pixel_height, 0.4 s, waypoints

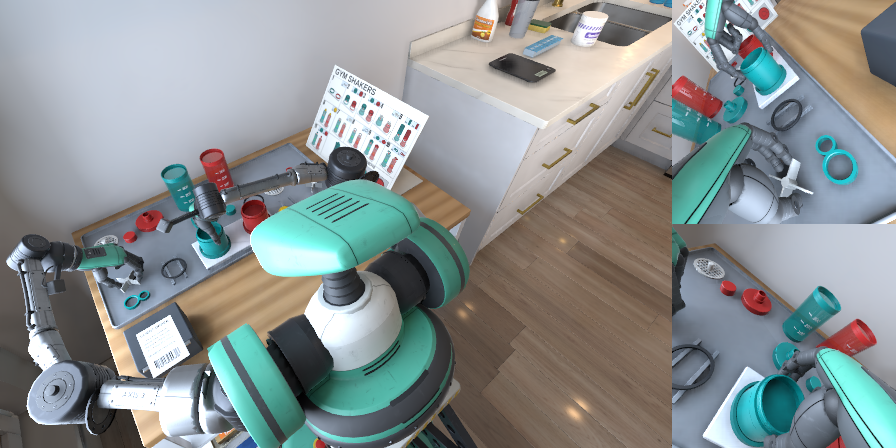R -356 704 589, -1 100 1, -61 -1 80, 64, tips 10 7 124, 26 86 125, 8 87 124, -10 42 56, -22 42 51. L -561 758 477, 0 100 1, -79 1 -62, 33, tips 15 -23 124, 24 -71 126, 6 -71 125, -10 -40 66, -22 -39 59. Base. Camera 786, -1 75 66, 100 2 0

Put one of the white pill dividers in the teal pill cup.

R211234070499509499485t506533496i497483499m499484498r500500501l500500500 L127278026500500500501t500500500i500500500m500500500r500500500l500500500 B500500500
